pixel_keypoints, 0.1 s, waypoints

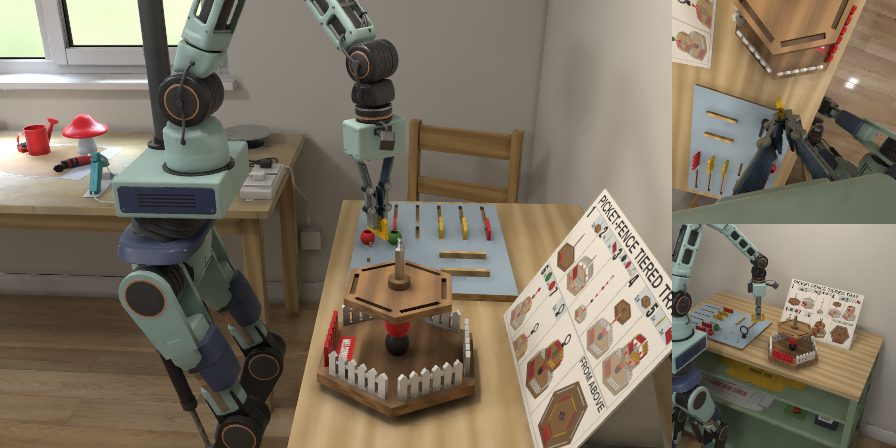R 75 -13 1252, 5 92 40, -89 23 -40, 6. Base. Camera 701, -2 -91 -41

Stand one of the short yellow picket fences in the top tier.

R534397476540491476531495477 B500500500
